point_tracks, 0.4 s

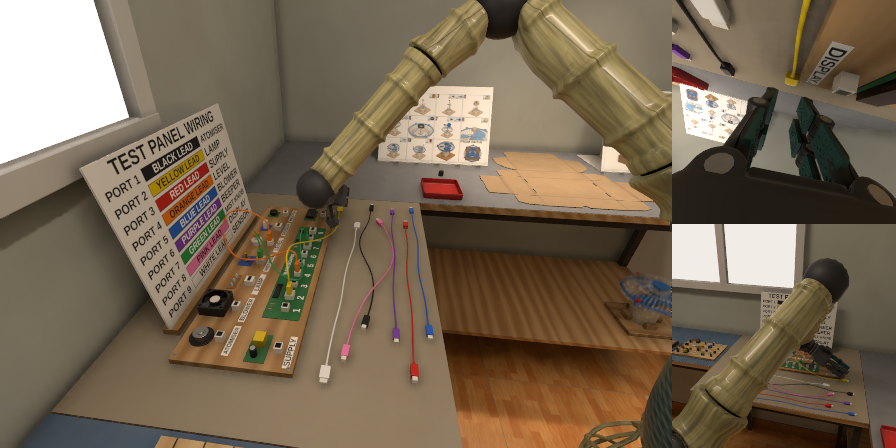R 7 -77 946, 21 -1 98, -97 -12 21, 27. Camera 462, 0 -86 -51
0: (327.5, 192.2, 0.829)
1: (345.6, 196.6, 0.941)
2: (329.5, 194.8, 0.951)

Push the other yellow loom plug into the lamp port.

0: (328.0, 199.9, 0.845)
1: (345.8, 203.4, 0.958)
2: (329.9, 201.6, 0.967)
